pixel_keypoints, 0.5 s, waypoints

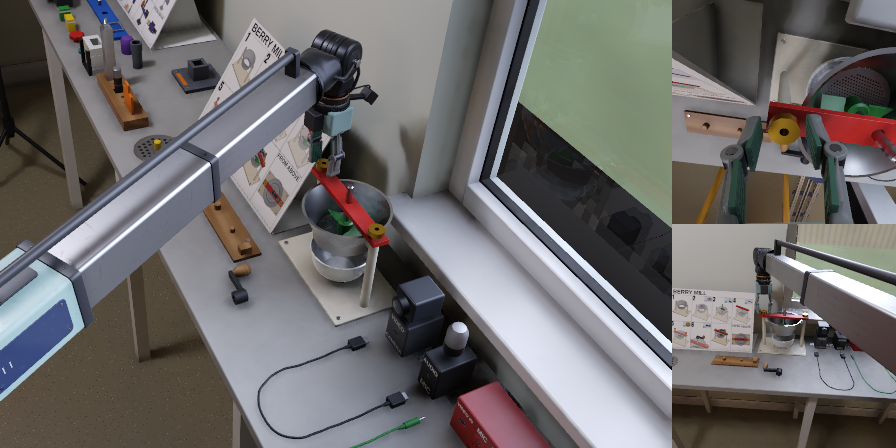R -22 -119 1485, -10 75 65, 64 55 -54, 42. Camera 1089, 9 -75 -65

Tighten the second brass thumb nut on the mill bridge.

R493326500473410480502400520
